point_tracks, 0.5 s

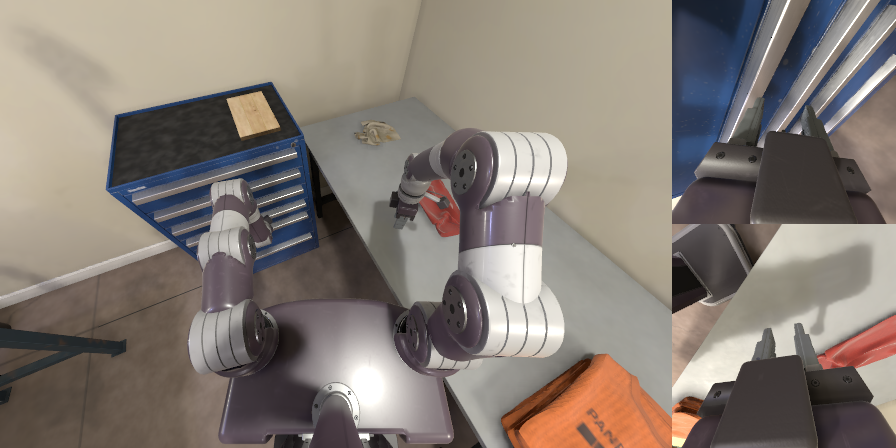R 201 -11 714, 1 54 84, 20 -82 53, 30. L -340 -30 1014, -31 -35 88, 52 72 47, 55. Base. Head 0 57. Camera 1520, 0 -54 -84
0: (408.3, 195.1, 0.613)
1: (397.8, 225.9, 0.701)
2: (398.5, 213.2, 0.727)
10: (260.3, 226.1, 0.908)
11: (265.4, 222.3, 1.031)
12: (254.2, 210.2, 0.996)
base: (0.000, 0.000, 0.000)
head: (-0.002, 1.002)

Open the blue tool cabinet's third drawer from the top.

0: (408.3, 195.1, 0.613)
1: (397.8, 226.0, 0.701)
2: (398.5, 213.2, 0.727)
10: (254.6, 233.2, 0.909)
11: (255.5, 222.9, 1.022)
12: (247.0, 210.9, 0.972)
